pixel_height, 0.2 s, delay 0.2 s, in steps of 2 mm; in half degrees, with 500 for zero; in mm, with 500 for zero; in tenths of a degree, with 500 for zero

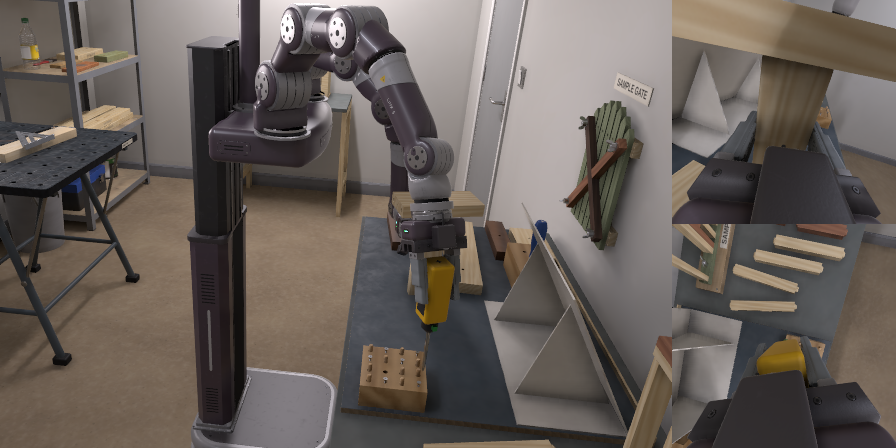R 194 477 813, 12 92 -36, -95 0 -31, 46. L 253 577 1229, 17 -2 -98, -99 0 -17, 70. Base. Camera 1572, 2 41 91, 100 -6 0

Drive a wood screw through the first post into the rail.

R436294547500500500490 L427241496500500500490 B500500500
